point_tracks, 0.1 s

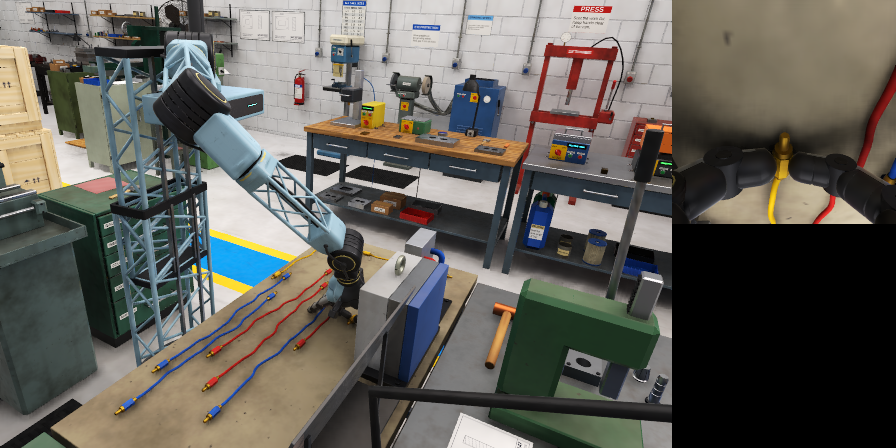R 46 267 1245, 8 73 68, -86 -30 42, 8, tips 0 -18 158, 30 118 163, 0 13 160, -30 108 170. Base. Camera 746, 5 -92 -40
0: (348.8, 291.1, 1.164)
1: (355.7, 319.7, 1.240)
2: (347.1, 315.9, 1.251)
3: (0.000, -0.018, 0.158)
4: (0.030, 0.118, 0.163)
5: (0.000, 0.013, 0.160)
6: (-0.030, 0.108, 0.170)
base: (0.000, 0.000, 0.000)

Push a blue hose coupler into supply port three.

0: (348.6, 291.6, 1.165)
1: (354.8, 319.7, 1.242)
2: (348.6, 317.0, 1.250)
3: (0.000, -0.013, 0.155)
4: (0.030, 0.110, 0.169)
5: (0.000, 0.006, 0.157)
6: (-0.030, 0.111, 0.168)
